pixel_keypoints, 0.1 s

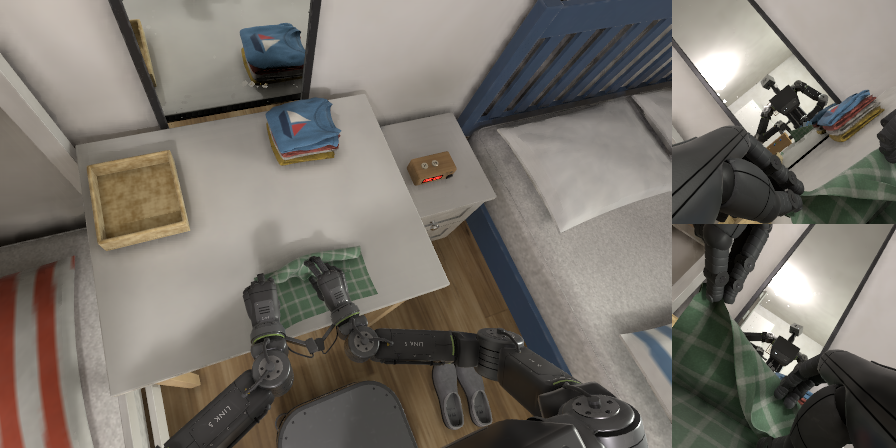R -57 112 947, -52 -36 78, -9 -88 -47, 36, tips 13 16 105, 20 64 106, 5 64 105, -8 34 56, -17 33 50. L -145 124 855, -21 -26 94, 12 95 29, 0, tips 12 -33 105, 21 -41 105, 4 -39 105, -9 -36 47, -19 -35 43. Base. Camera 1748, 15 -39 -91

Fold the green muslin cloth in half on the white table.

R506607477482591484478556487t500498500i500502500m500502500r500500500l500500500 L434625500431594501430577499t502478491i496510495m500509494r500500500l500500500 B500500500
